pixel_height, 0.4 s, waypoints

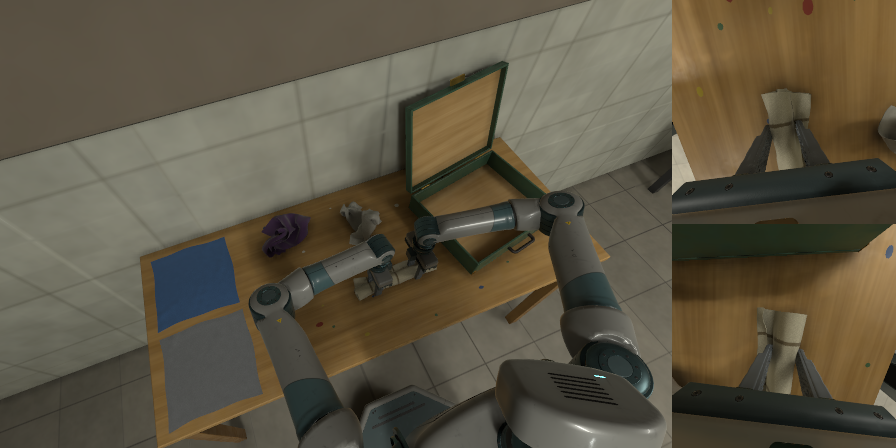R 232 1149 539, 0 100 0, 36 0 -93, 43. L 88 1149 481, 0 100 -1, -36 1 93, 44. Base. Camera 1168, -3 84 54, 100 4 0

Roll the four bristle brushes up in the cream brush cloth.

R414269018501500500494 L374285019500500500498 B500500500
